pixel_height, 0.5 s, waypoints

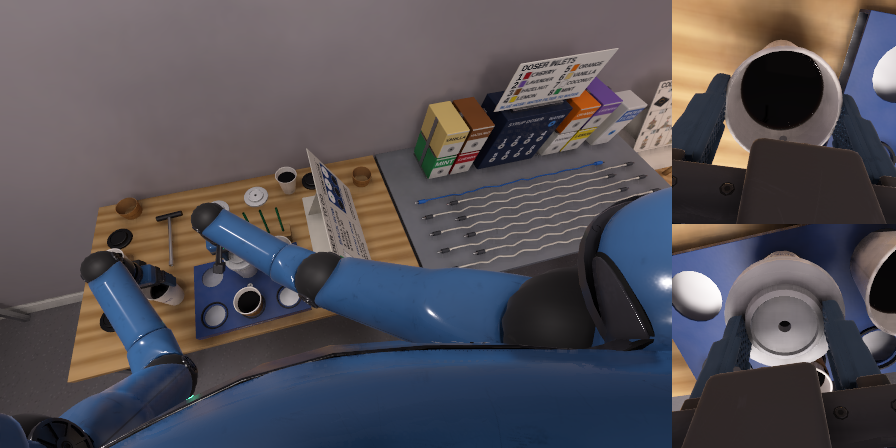R -291 792 357, -2 100 8, 97 0 25, 58. L -528 835 272, -3 99 14, 97 -1 24, 79. Base. Head -14 60. Camera 954, 0 87 50, 100 0 0

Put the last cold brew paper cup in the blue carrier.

R238254142500500501494 L155281139500500500498 B500500500
